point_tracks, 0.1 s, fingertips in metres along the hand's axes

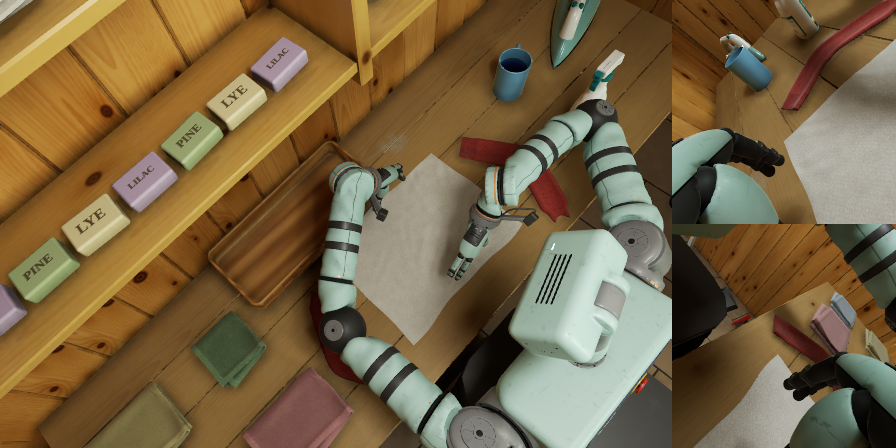R 291 75 1139, 12 39 91, -63 74 -23, 81, tips 13 -10 103, 18 89 104, 3 90 105. L 123 -75 1225, 12 39 91, -63 74 -23, 81, tips 13 10 103, 18 -89 104, 3 -90 105. Base. Camera 2059, -12 -39 -91
0: (475.1, 237.3, 1.030)
1: (481.3, 240.4, 1.151)
2: (454.9, 275.1, 1.127)
3 thumb: (0.013, -0.010, 0.103)
4 index: (0.018, 0.089, 0.104)
5 middle: (0.003, 0.090, 0.105)
10: (385.7, 165.8, 1.116)
11: (374.3, 206.6, 1.214)
12: (400.5, 175.7, 1.237)
13 thumb: (0.013, 0.010, 0.103)
14 index: (0.018, -0.089, 0.104)
15 middle: (0.003, -0.090, 0.105)
base: (0.000, 0.000, 0.000)

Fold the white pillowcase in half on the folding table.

0: (474.5, 238.9, 1.037)
1: (480.7, 241.8, 1.159)
2: (454.5, 276.3, 1.135)
3 thumb: (0.013, -0.009, 0.103)
4 index: (0.018, 0.088, 0.104)
5 middle: (0.003, 0.089, 0.105)
10: (386.5, 168.1, 1.123)
11: (374.7, 208.4, 1.221)
12: (400.7, 177.5, 1.245)
13 thumb: (0.013, 0.009, 0.103)
14 index: (0.018, -0.088, 0.104)
15 middle: (0.003, -0.089, 0.105)
